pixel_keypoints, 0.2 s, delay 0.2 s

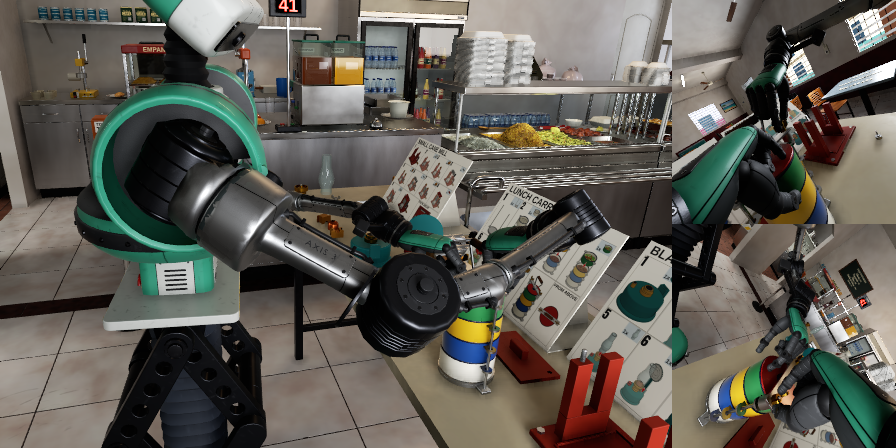R 293 104 901, 10 79 61, -61 -44 66, 3, tips 13 33 124, 16 58 126, 6 43 74, -10 40 66, -21 39 60. L 216 125 966, 36 93 -6, -80 34 49, 30, tips 15 -16 125, 15 -78 126, 6 -43 74, -10 -41 66, -22 -39 59. Base. Camera 646, 2 -94 -35

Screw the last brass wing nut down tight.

R675502510663590501662581500t503512496i502490496m500500494r500500495l501501495 L589515503603606501619599509t500500500i501513498m500500500r500500500l500500499 B500500500
